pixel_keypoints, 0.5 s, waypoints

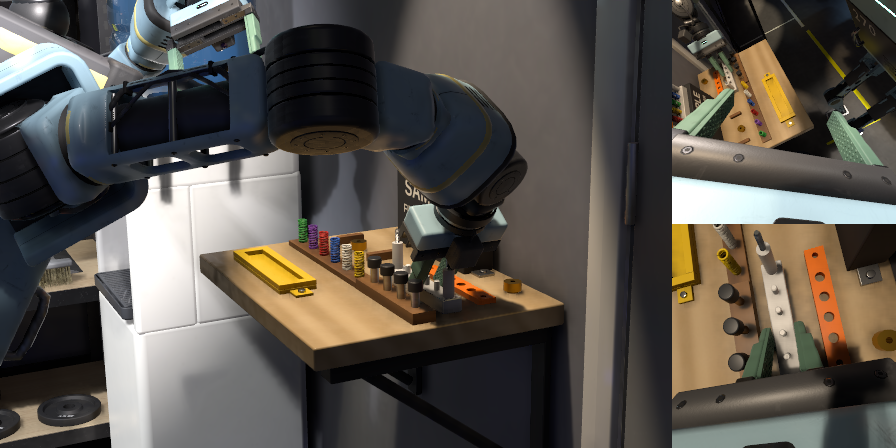R 114 68 1371, -23 65 73, 91 -11 39, 25. L -168 -221 1578, 15 79 -60, -91 35 24, 110. Camera 443, -2 -97 -25

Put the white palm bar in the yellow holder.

R612421495574523498589520491
